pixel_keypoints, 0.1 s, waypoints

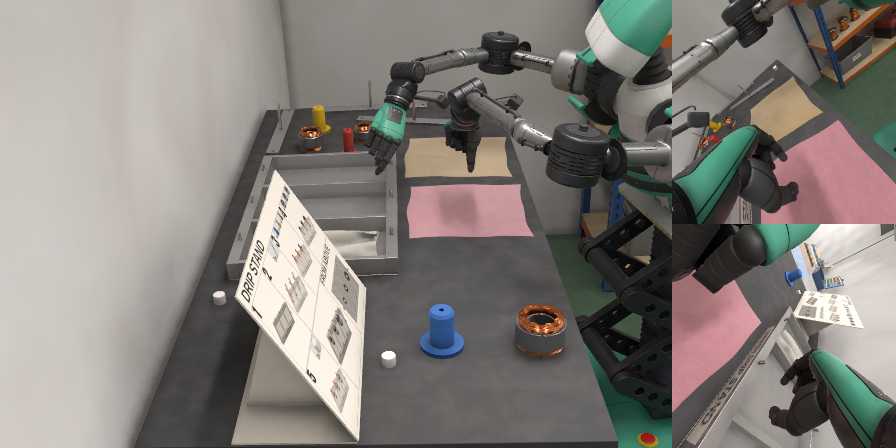R 99 -136 1849, -37 81 45, -7 46 -88, 20, tips 15 22 124, 15 71 126, 6 43 74, -10 40 66, -21 39 60. L 305 -141 1831, 7 89 46, -7 46 -88, 19, tips 15 -23 124, 15 -71 125, 7 -43 74, -10 -40 66, -21 -39 60. Base. Camera 845, -7 -88 -46

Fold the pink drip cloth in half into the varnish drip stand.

R569341504548404502549413505t500501500i500500500m500501500r500500500l500500499 L637331504638411502635399505t500500500i500501501m500500500r500500500l500500500 B500500500
